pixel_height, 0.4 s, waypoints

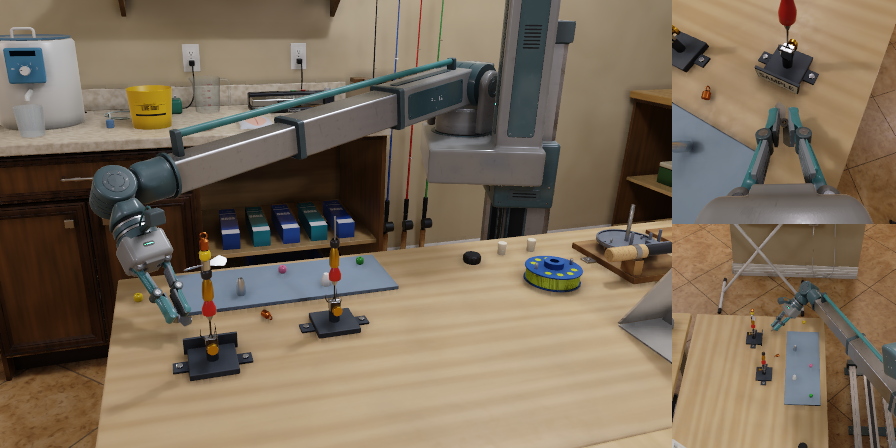R -247 452 812, 53 67 -52, -70 0 -71, 10. Base. Camera 496, 0 35 94, 100 -1 0

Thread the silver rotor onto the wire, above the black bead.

R217265115500529500490 B500500500
